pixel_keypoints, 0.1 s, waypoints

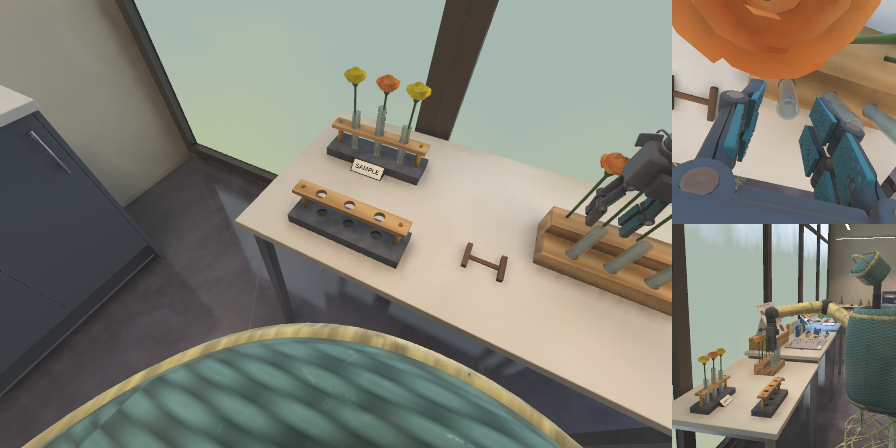R 527 -13 562, 0 62 79, 88 37 -29, 45. Camera 601, 0 -62 -79

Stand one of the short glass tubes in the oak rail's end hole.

R811445555743499546780518547
